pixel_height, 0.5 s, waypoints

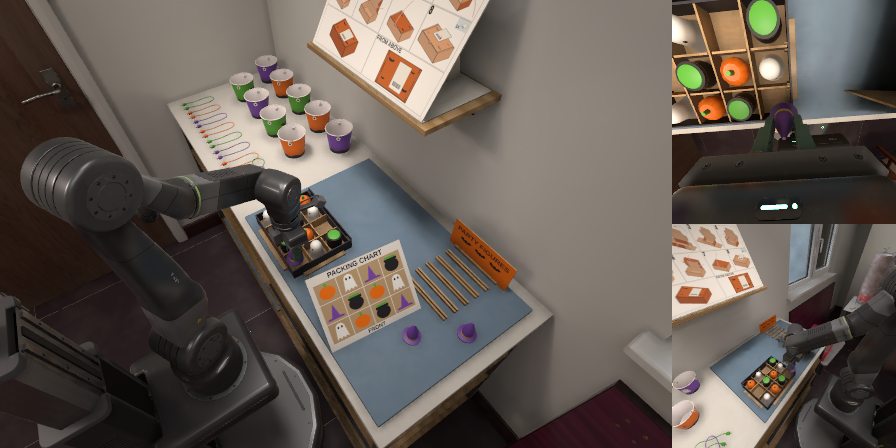R -143 778 545, 0 100 -1, 54 0 -84, 26. Base. Camera 883, -3 78 63, 100 4 0

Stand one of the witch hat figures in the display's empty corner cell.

R294247094501499500495 B500500500
